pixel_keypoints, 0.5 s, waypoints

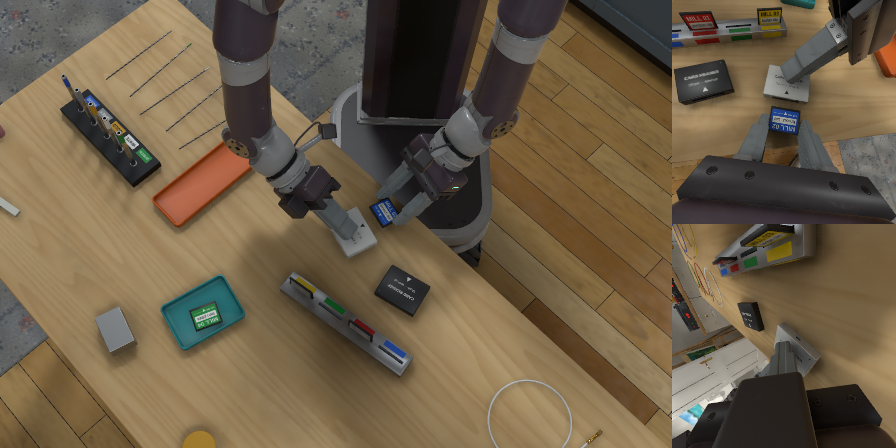R 16 8 1244, 64 64 43, -56 -1 83, 0. L 94 -30 1265, -58 59 56, -48 -80 35, 42. Camera 1170, 0 -41 -91

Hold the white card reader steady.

R462434506513509507506508507 L604402501547455500563492503
